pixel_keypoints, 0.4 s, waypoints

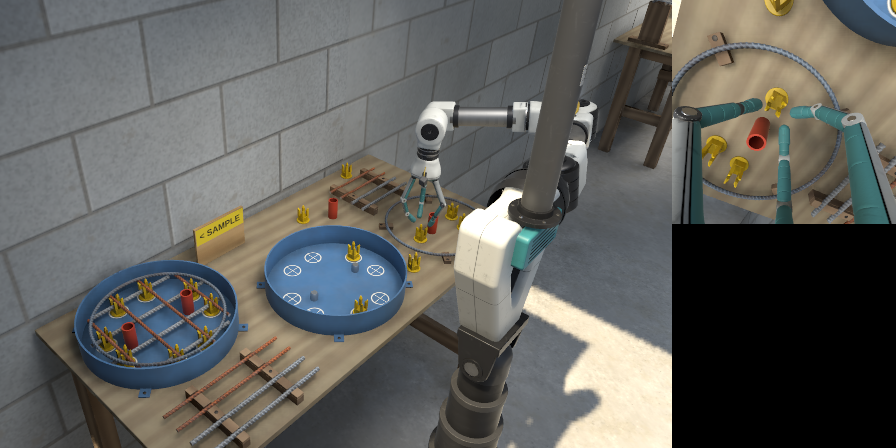R 240 -18 1787, -3 82 57, -74 -41 54, 33, tips 0 -38 199, 13 8 200, -13 8 199. Base. Camera 1073, 4 -82 -57

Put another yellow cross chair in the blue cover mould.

R584460517587517516572506516t500500500i501500500m500500500 B500500500
